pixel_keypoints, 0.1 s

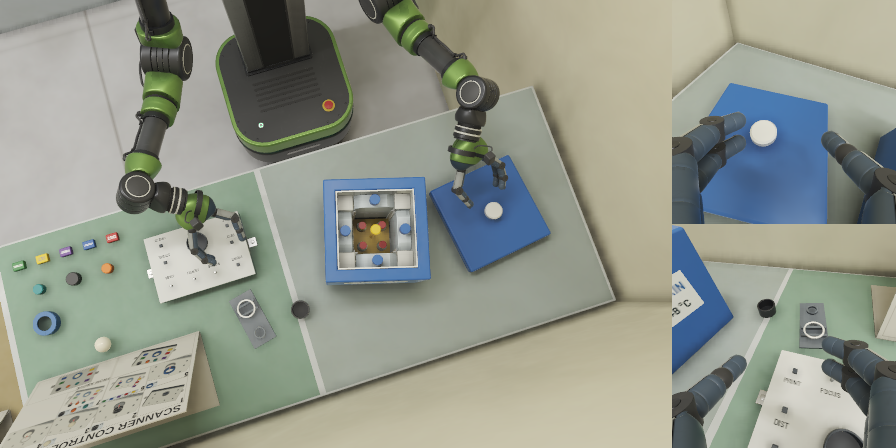R -259 54 1203, 49 73 48, -79 60 -9, 69, tips 0 -44 146, 12 43 147, -12 42 147. L 352 -76 1223, 44 77 46, -83 55 -11, 69, tips 0 44 145, 12 -43 147, -12 -43 146. Base. Camera 1350, 1 -15 -99

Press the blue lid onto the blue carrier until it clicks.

R358477500406515500373551500t500500500i500500500m500500500 L630397534636471533664434533t500500500i500500499m500500500 B500500500
